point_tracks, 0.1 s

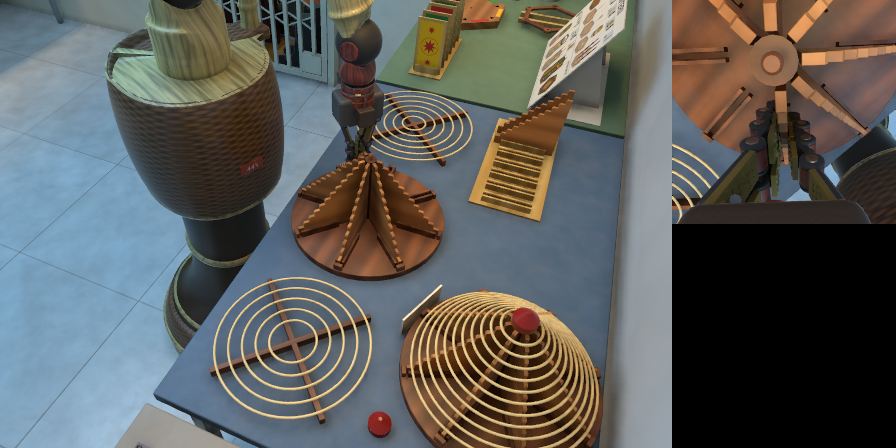R 44 -128 1093, 1 68 73, -93 28 -24, 5. Base. Camera 825, 0 -68 -73
0: (356.4, 116.1, 1.006)
1: (360.9, 161.6, 1.096)
2: (350.1, 164.5, 1.090)
base: (0.000, 0.000, 0.000)

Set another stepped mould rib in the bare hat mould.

0: (356.3, 116.4, 1.006)
1: (364.4, 160.8, 1.099)
2: (345.9, 165.7, 1.088)
